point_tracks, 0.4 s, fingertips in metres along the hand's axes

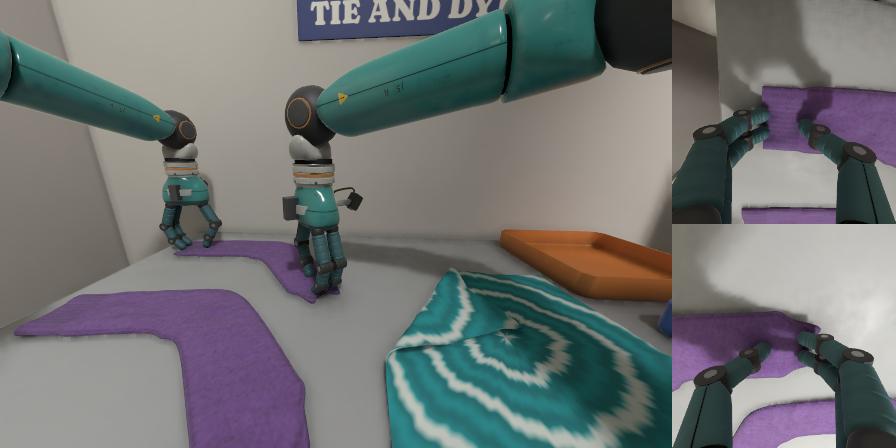R -33 84 364, -1 95 30, 55 26 -79, 29, tips 0 -24 146, 12 23 147, -12 23 147. L -319 40 509, -1 96 29, 100 0 2, 31, tips 0 25 145, 12 -24 146, -12 -24 146. Base. Head 6 17. Camera 206, 0 -96 -29
0: (313.3, 202.1, 0.328)
1: (307.7, 268.4, 0.383)
2: (322.4, 281.8, 0.344)
3 thumb: (0.000, -0.024, 0.146)
4 index: (0.012, 0.023, 0.147)
5 middle: (-0.012, 0.023, 0.147)
10: (184.7, 187.7, 0.474)
11: (205.9, 240.7, 0.510)
12: (183.1, 240.6, 0.509)
13 thumb: (0.000, 0.025, 0.145)
14 index: (0.012, -0.024, 0.146)
15 middle: (-0.012, -0.024, 0.146)
base: (0.000, 0.000, 0.000)
head: (0.102, 0.298)

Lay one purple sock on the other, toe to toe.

0: (313.4, 205.3, 0.329)
1: (308.1, 271.3, 0.383)
2: (322.0, 284.2, 0.346)
3 thumb: (0.000, -0.021, 0.146)
4 index: (0.012, 0.021, 0.147)
5 middle: (-0.012, 0.021, 0.147)
10: (185.1, 188.9, 0.475)
11: (205.8, 241.7, 0.510)
12: (183.7, 241.7, 0.509)
13 thumb: (0.000, 0.024, 0.145)
14 index: (0.012, -0.021, 0.147)
15 middle: (-0.012, -0.021, 0.147)
